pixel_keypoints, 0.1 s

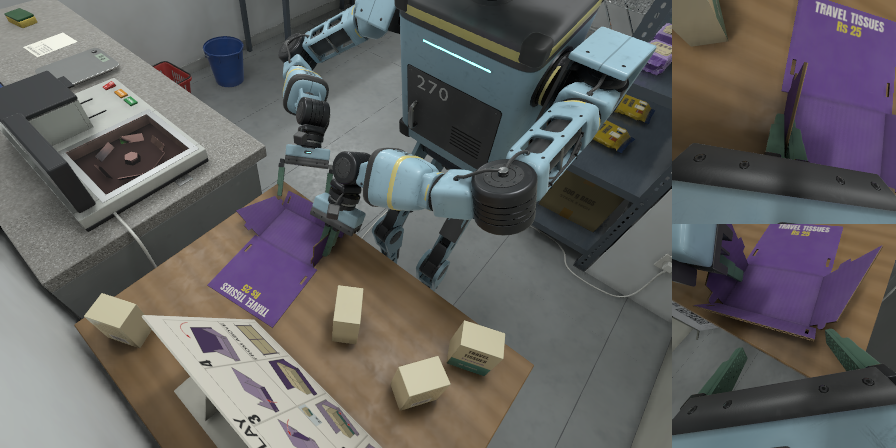R -85 -77 997, -12 99 9, -99 -12 -4, 110. L -26 60 899, -31 85 42, -84 -45 31, 3. Base. Camera 1644, 3 -62 -79

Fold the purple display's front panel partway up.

R466385503485459503436450503 L505474508486537507492542509 B500500500
